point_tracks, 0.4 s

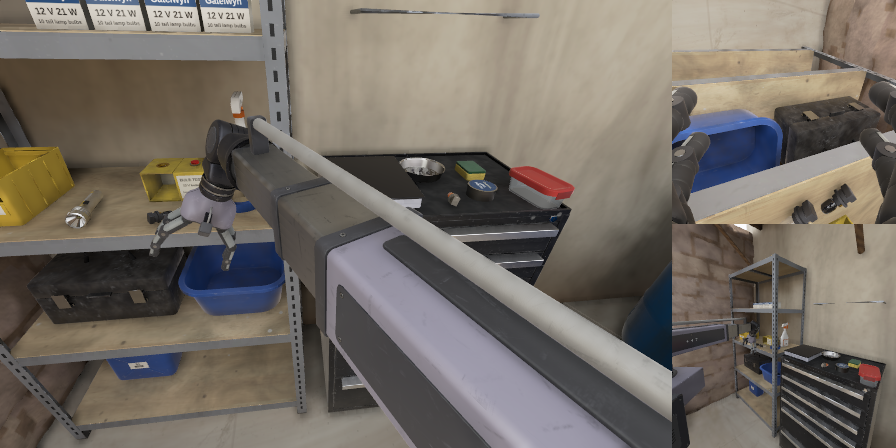R -288 56 626, -47 76 45, -86 -27 -44, 116, tips 18 -66 147, 18 65 147, -18 65 147, -18 -66 147. Camera 436, 2 -84 -55
0: (209.9, 204.1, 0.572)
1: (226.4, 258.2, 0.656)
2: (155.3, 242.5, 0.596)
3: (0.018, -0.066, 0.147)
4: (0.018, 0.065, 0.147)
5: (-0.018, 0.065, 0.147)
6: (-0.018, -0.066, 0.147)

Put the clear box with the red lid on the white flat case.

0: (277.0, 197.9, 0.575)
1: (274.2, 256.5, 0.647)
2: (215.3, 219.6, 0.610)
3: (0.018, -0.067, 0.146)
4: (0.018, 0.067, 0.147)
5: (-0.018, 0.067, 0.147)
6: (-0.018, -0.067, 0.147)
